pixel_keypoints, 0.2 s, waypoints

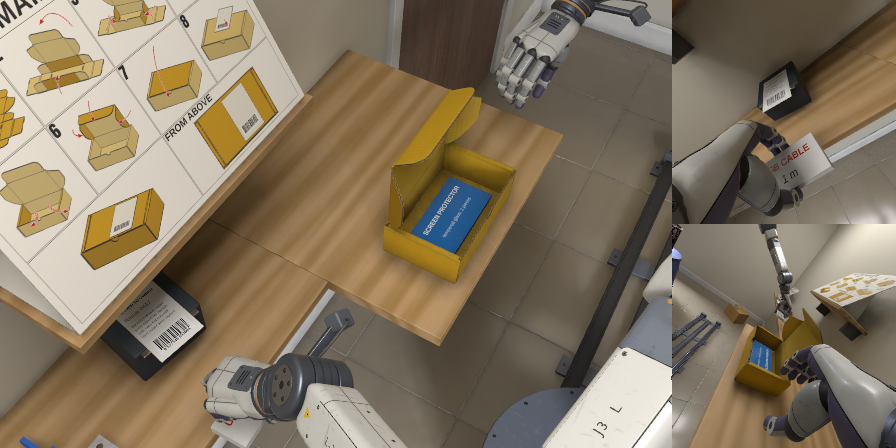R 324 -217 1246, -25 79 57, -63 31 -71, 60, tips 15 9 124, 21 84 126, 4 85 126, -12 85 121, -27 87 110. L -115 239 982, -2 59 81, 88 40 -27, 49, tips 15 -14 124, 24 -79 125, 6 -79 125, -10 -43 55, -22 -41 51. Base. Camera 1809, 0 -61 -79

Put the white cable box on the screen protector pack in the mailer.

R718207501700299502678313499t500500500i500500500m500500500r500501500l500499500 L449670515468745517435717512t501482498i499509499m500509498r500500500l500500500 B500500500
